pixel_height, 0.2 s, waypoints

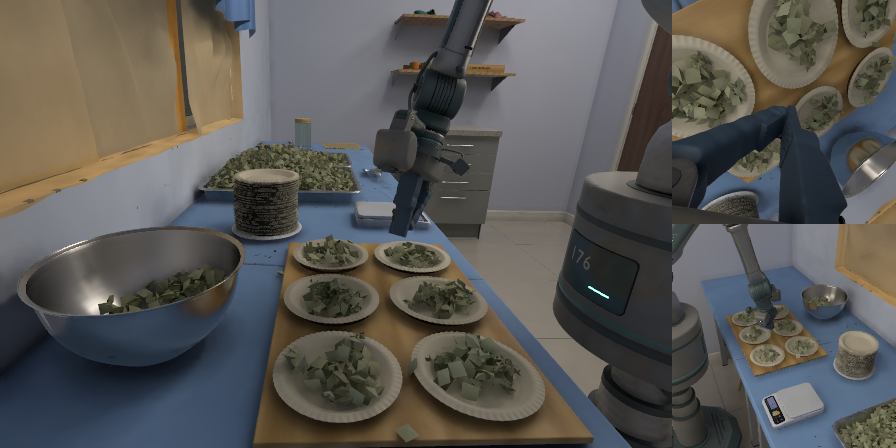R 122 229 630, -24 92 -31, -60 -39 -70, 0. Base. Camera 342, 1 33 94, 100 -3 0

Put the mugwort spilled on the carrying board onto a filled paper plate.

R397226121494513503500 B500500500
